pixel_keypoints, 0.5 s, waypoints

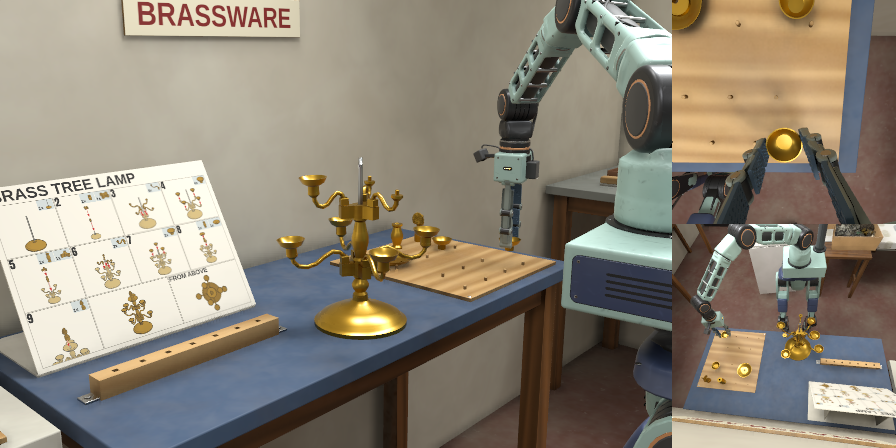R 377 23 1579, 0 97 24, 47 -21 86, 45. Base. Camera 460, -1 -97 -23

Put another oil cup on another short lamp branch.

R627367428620459430629453426 B500500500
